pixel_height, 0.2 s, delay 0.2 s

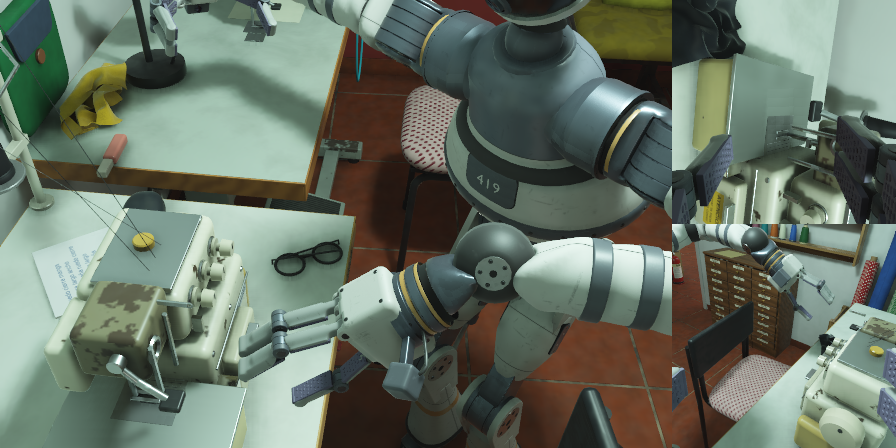R -140 415 814, 40 30 -87, -89 -9 -44, 120. L -49 553 398, -81 58 -8, -58 -82 -5, 70. Camera 755, 0 67 74, 100 -1 0

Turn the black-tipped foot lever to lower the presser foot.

R223036339500500500500 L323361215500500495550
